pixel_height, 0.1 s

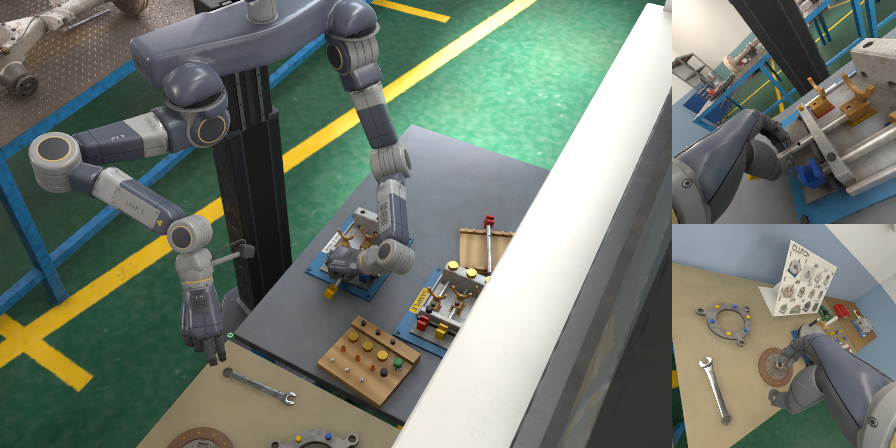R -256 1137 789, 0 100 0, 18 0 -98, 44, tips 16 17 124, 24 76 125, 6 76 126, -10 41 66, -21 39 60. L -4 1325 1128, -16 98 13, 83 21 -52, 8, tips 15 -34 124, 23 -58 125, 6 -57 125, -10 -42 56, -22 -42 51. Base. Camera 1358, -1 71 70, 100 2 0

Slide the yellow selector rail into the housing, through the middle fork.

R216344222500500500501t500500500i500500500m500500500r500500500l500500500 L345270034500500500492t502482493i499509497m499508496r500501500l501501500 B500500500
